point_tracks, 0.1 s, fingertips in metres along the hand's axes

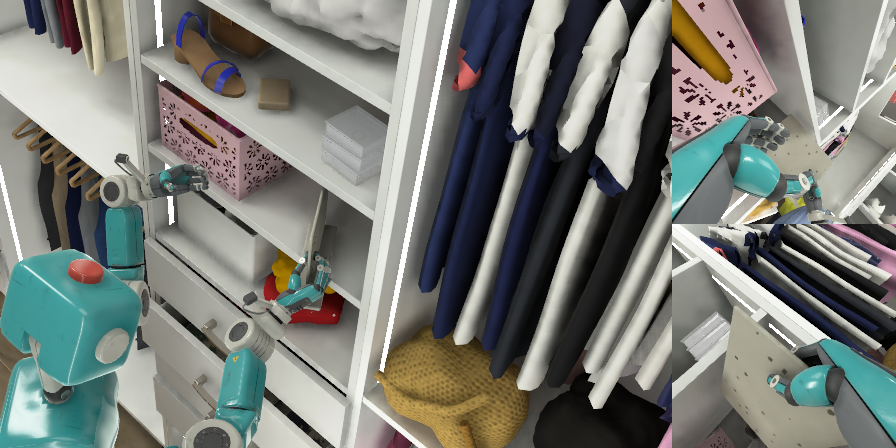R -40 51 1352, 13 -93 33, 97 5 -23, 0, tips 11 28 81, 14 39 81, 3 37 79, -8 47 80, -19 49 72. L -252 -73 1461, 52 23 -82, -80 47 -38, 40, tips 10 -6 82, 14 -56 83, 3 -56 83, -9 -56 81, -18 -58 72. Camera 1057, 8 -73 -68
0: (298.6, 330.0, 1.312)
1: (303.4, 255.2, 1.354)
2: (315.7, 256.0, 1.350)
3 thumb: (0.011, 0.028, 0.081)
4 index: (0.014, 0.039, 0.081)
5 middle: (0.003, 0.037, 0.079)
6 ring: (-0.008, 0.047, 0.080)
7 little: (-0.019, 0.049, 0.072)
10: (161.9, 167.6, 1.560)
11: (171.8, 187.9, 1.450)
12: (202.1, 172.2, 1.472)
13 thumb: (0.010, -0.006, 0.082)
14 index: (0.014, -0.056, 0.083)
15 middle: (0.003, -0.056, 0.083)
16 ring: (-0.009, -0.056, 0.081)
17 little: (-0.018, -0.058, 0.072)

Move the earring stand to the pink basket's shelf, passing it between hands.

0: (314.1, 330.1, 1.318)
1: (319.4, 255.7, 1.360)
2: (331.6, 256.6, 1.356)
3 thumb: (0.014, 0.048, 0.070)
4 index: (0.013, 0.031, 0.078)
5 middle: (0.003, 0.030, 0.075)
7 little: (-0.019, 0.048, 0.072)
10: (162.1, 167.7, 1.560)
11: (171.8, 188.0, 1.450)
12: (202.3, 172.2, 1.473)
13 thumb: (0.010, -0.005, 0.082)
17 little: (-0.018, -0.057, 0.072)
